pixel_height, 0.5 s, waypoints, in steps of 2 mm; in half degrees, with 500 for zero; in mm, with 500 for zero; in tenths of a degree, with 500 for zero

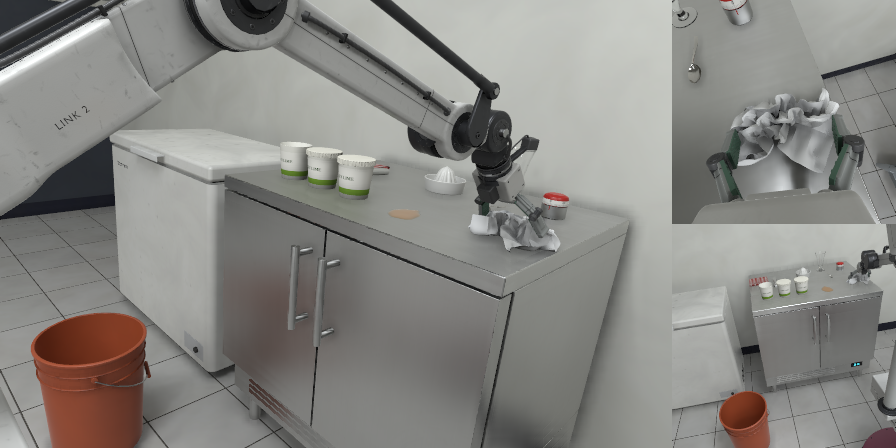R 392 270 971, 49 79 37, 60 0 -80, 120. Base. Camera 1179, 2 29 96, 100 -8 0

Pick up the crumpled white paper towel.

R513229447500500500478 B500500500
